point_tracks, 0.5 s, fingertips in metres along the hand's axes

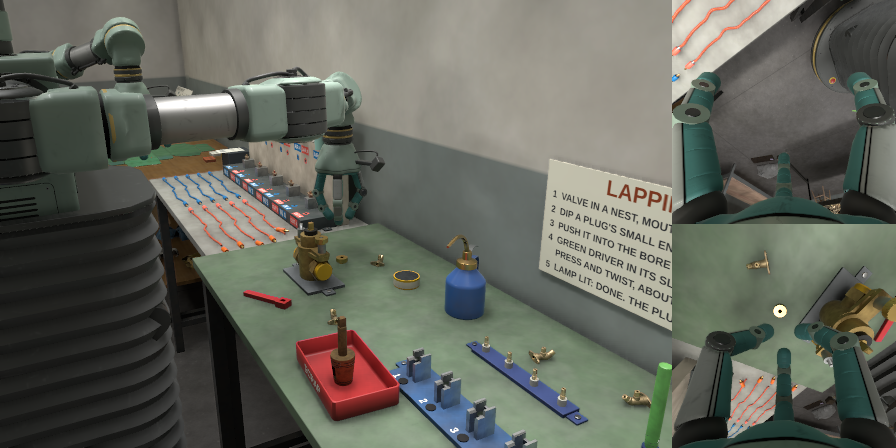R 7 -19 1163, 2 95 32, -89 16 -43, 29, tips 0 -22 146, 19 11 146, -19 11 147. L -456 -176 1309, 2 95 32, 43 28 -86, 142, tips 0 82 147, 71 -41 147, -71 -41 147. Base. Camera 468, -3 -95 -32
0: (337.2, 155.9, 1.125)
1: (348.6, 211.7, 1.174)
2: (327.7, 215.4, 1.153)
3 thumb: (0.000, -0.022, 0.146)
4 index: (0.019, 0.011, 0.146)
5 middle: (-0.019, 0.011, 0.147)
10: (130.2, 93.9, 1.270)
11: (142.4, 153.0, 1.240)
12: (133.0, 141.4, 1.378)
13 thumb: (0.000, 0.082, 0.147)
14 index: (0.071, -0.041, 0.147)
15 middle: (-0.071, -0.041, 0.147)
base: (0.000, 0.000, 0.000)

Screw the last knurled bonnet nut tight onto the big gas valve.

0: (338.7, 185.5, 1.151)
1: (346.5, 237.4, 1.209)
2: (333.8, 244.6, 1.171)
5 middle: (-0.019, 0.012, 0.146)
10: (130.3, 93.8, 1.270)
11: (142.5, 153.0, 1.239)
12: (133.1, 141.3, 1.378)
